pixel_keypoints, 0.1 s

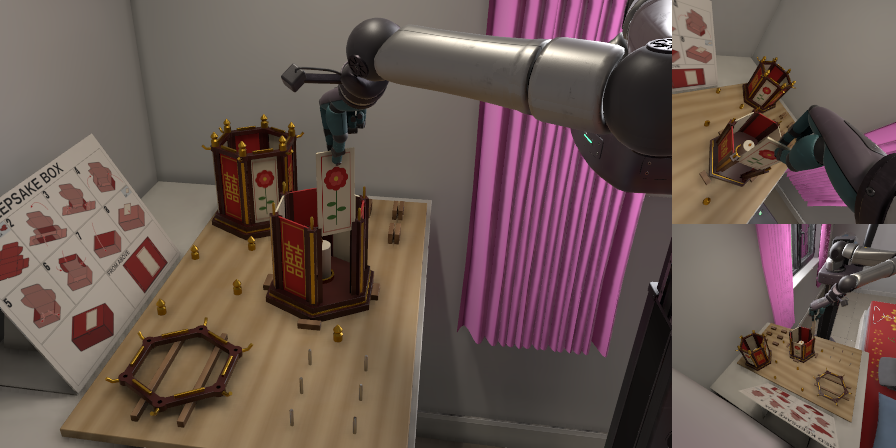R -1 -110 989, -2 82 58, -29 -56 78, 0, tips 15 39 124, 16 52 126, 6 44 64, -9 41 58, -21 39 53. Base. Camera 696, 0 -88 -48

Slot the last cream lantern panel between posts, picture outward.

R500317516500427512496416516t501508498i502493497m500499501r500500500l500501500 B500500500
